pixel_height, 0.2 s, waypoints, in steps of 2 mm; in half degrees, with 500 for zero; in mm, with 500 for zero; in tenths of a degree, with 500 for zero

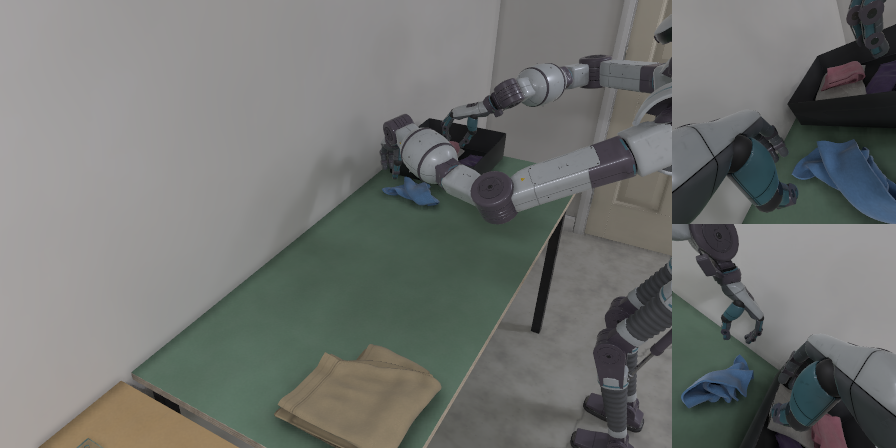R 416 879 2007, -22 97 10, -88 -24 41, 35, tips 22 30 153, 30 86 155, 5 86 155. L 182 958 1937, -1 100 9, 23 8 -97, 48, tips 22 -24 153, 30 -92 154, 6 -92 154. Base. Camera 1905, -1 52 85, 100 2 0

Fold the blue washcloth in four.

R454139513500500500499t500500500i500501500m500500500 L387172460495502501501t500500500i500500500m500500500 B500500500
